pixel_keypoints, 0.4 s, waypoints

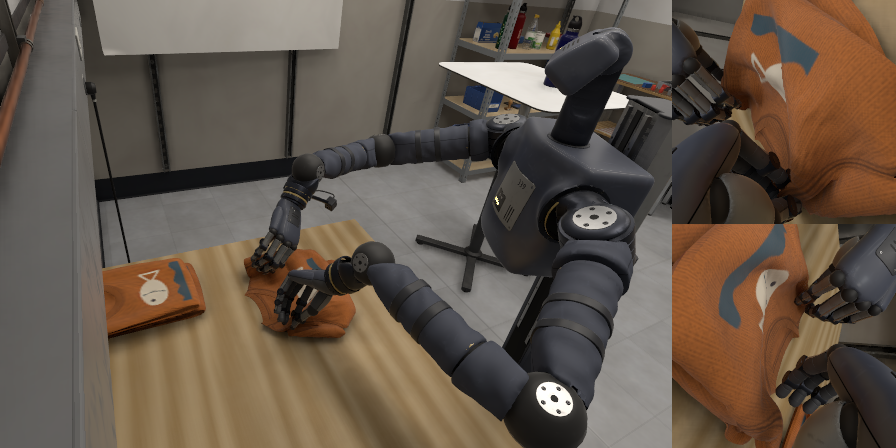R -160 77 919, -71 65 26, 30 61 -73, 47, tips 15 16 124, 21 78 125, 4 78 125, -13 78 122, -28 80 109. L -83 186 807, -55 82 13, 46 43 -78, 0, tips 16 -41 124, 22 -54 127, 3 -49 126, -12 -46 122, -28 -49 109. Base. Camera 637, 11 -83 -55

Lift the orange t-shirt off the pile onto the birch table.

R453479448428525480421550475t500500500i500500500m500501500r500500500l500500500 L490567500t506458474i496531484m502513492r500500500l500500500 B500500500
